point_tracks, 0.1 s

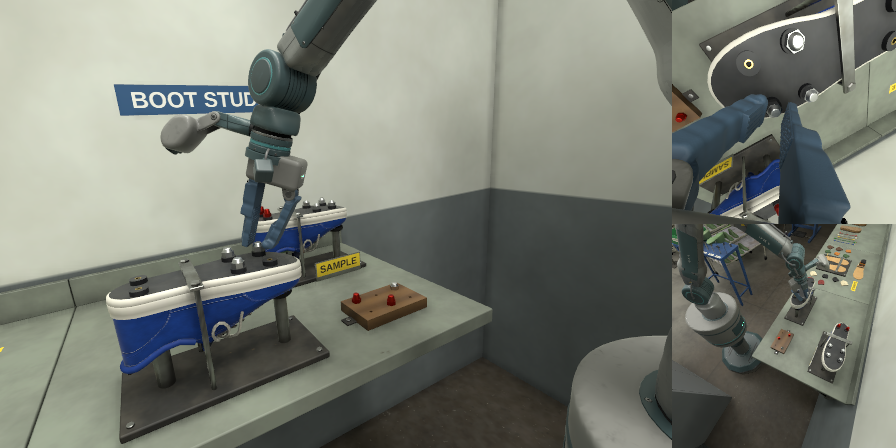R -140 24 571, -25 92 30, -95 -29 9, 21. Camera 353, -7 -97 -25
0: (265.0, 167.6, 0.535)
1: (262.9, 240.8, 0.569)
2: (240.1, 233.7, 0.573)

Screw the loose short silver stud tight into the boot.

0: (265.8, 167.1, 0.549)
1: (262.8, 240.3, 0.574)
2: (237.9, 236.0, 0.561)
